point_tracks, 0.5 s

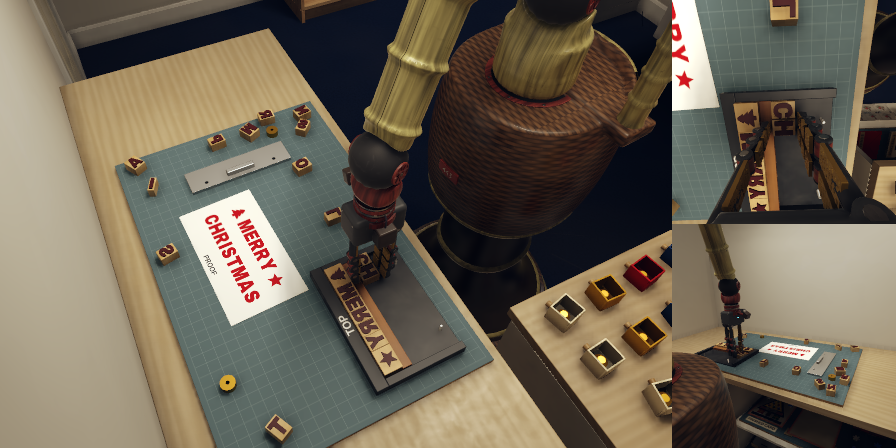R 58 78 984, 0 60 80, 89 -36 27, 40. Base. Camera 887, 0 -60 -80
0: (371.3, 226.5, 0.888)
1: (352.6, 273.5, 0.976)
2: (382.6, 260.5, 0.992)
base: (0.000, 0.000, 0.000)

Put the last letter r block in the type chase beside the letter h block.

0: (367.6, 210.9, 0.875)
1: (348.1, 258.6, 0.965)
2: (380.0, 248.2, 0.978)
